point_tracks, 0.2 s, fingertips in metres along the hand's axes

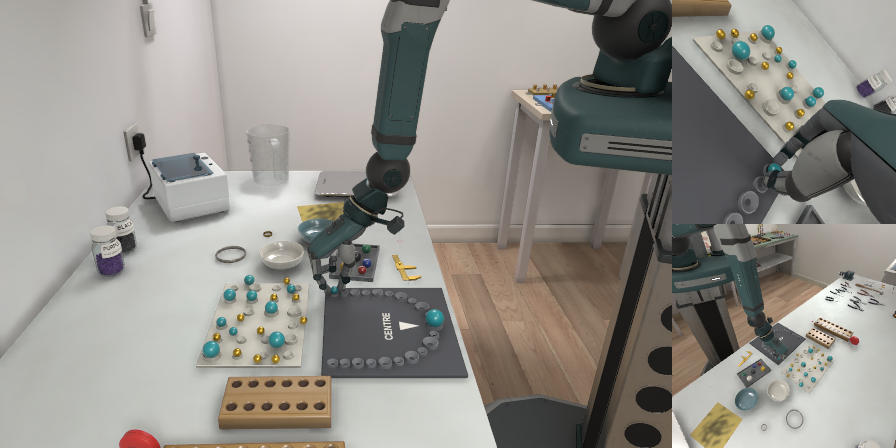R -4 114 996, 8 89 45, -99 13 -9, 2, tips 15 35 124, 16 59 125, 6 44 67. Camera 570, -1 -90 -44
0: (327.3, 227.4, 0.942)
1: (338.9, 283.9, 0.997)
2: (327.1, 285.7, 0.995)
3 thumb: (0.015, 0.035, 0.124)
4 index: (0.016, 0.059, 0.125)
5 middle: (0.006, 0.044, 0.067)

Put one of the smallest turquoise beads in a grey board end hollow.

0: (327.2, 227.2, 0.942)
1: (339.0, 283.8, 0.997)
2: (326.6, 285.6, 0.995)
3 thumb: (0.015, 0.033, 0.124)
4 index: (0.016, 0.061, 0.125)
5 middle: (0.006, 0.044, 0.068)
